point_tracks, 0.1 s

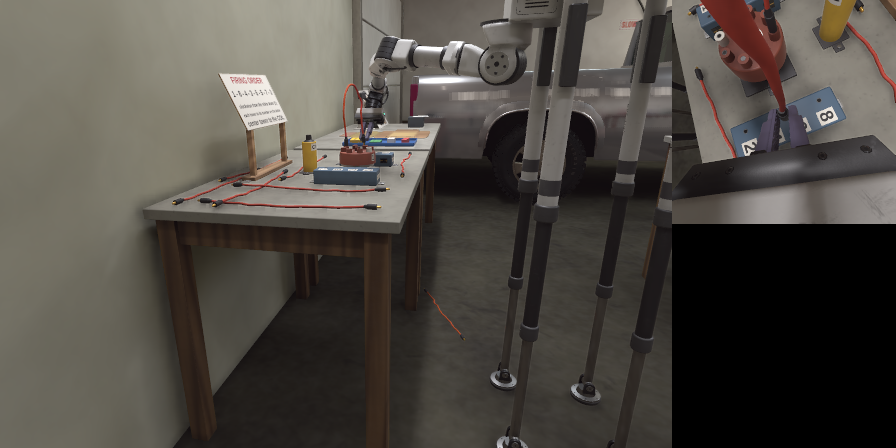R 111 -338 1657, -26 92 -29, -89 -12 44, 14. Base. Camera 1102, -3 -95 -31
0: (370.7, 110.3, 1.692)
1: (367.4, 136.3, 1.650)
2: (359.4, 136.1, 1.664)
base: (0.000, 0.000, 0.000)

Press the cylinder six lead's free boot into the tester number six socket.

0: (368.0, 113.5, 1.698)
1: (363.0, 138.7, 1.653)
2: (358.2, 138.5, 1.661)
